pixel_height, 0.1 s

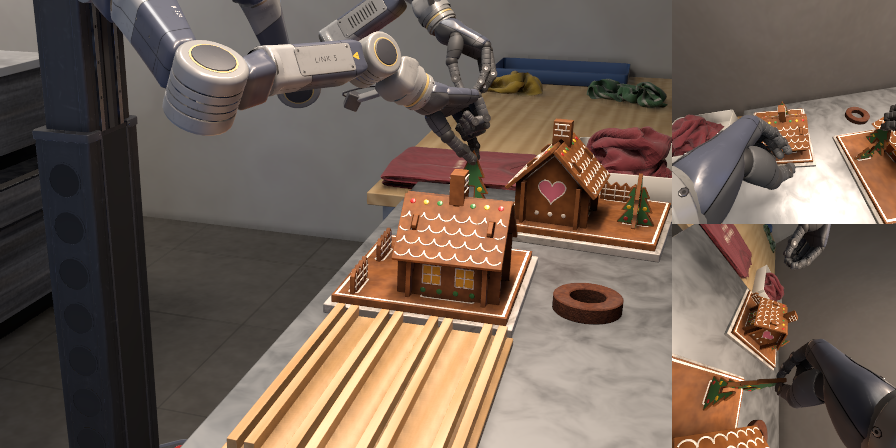R 215 365 1376, 50 85 -17, 61 -21 76, 0, tips 14 41 124, 20 58 124, 6 43 71, -10 40 63, -21 39 56. L 243 307 1640, -7 87 -49, -99 0 15, 12, tips 15 -33 124, 21 -60 125, 4 -61 125, -12 -61 121, -27 -63 109. Base. Camera 559, 0 33 94, 100 0 0

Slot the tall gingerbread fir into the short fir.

R472157188500500500500t501509497i500492498m500500500r500500501l500500501 L468086252500500500501t500500500i500500500r500500501 B500500500
